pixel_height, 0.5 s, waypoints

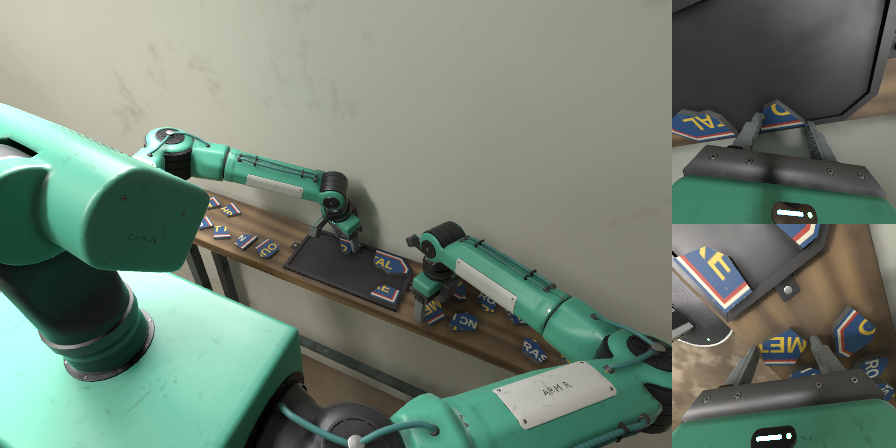R 232 758 533, 4 100 -6, 77 1 64, 75. L 34 753 752, 19 97 16, -63 0 77, 62. Base. Camera 780, 0 68 74, 100 0 0

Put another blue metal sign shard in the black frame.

R430306023500498500487 L346239027500500500515 B500500500
